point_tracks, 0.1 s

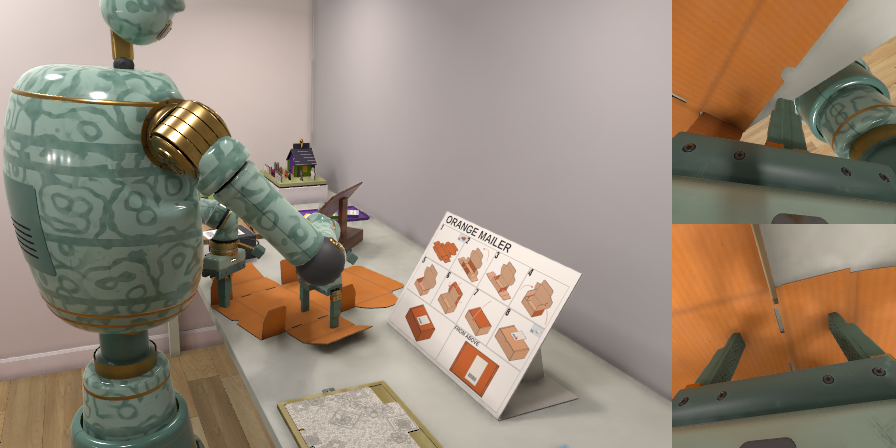R -40 217 1462, -2 95 30, 65 24 -72, 100. L -264 184 1441, -4 97 22, -41 19 -89, 0. Base. Camera 1456, 3 -95 -30
0: (318.9, 266.9, 1.426)
1: (303.0, 304.9, 1.505)
2: (334.6, 322.4, 1.419)
10: (223.4, 251.9, 1.415)
11: (221.0, 302.1, 1.432)
12: (225.9, 299.5, 1.450)
base: (0.000, 0.000, 0.000)

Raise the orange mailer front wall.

0: (318.3, 271.1, 1.428)
1: (302.1, 308.6, 1.508)
2: (333.5, 326.6, 1.422)
10: (222.3, 258.9, 1.412)
11: (218.9, 308.4, 1.433)
12: (225.4, 306.2, 1.448)
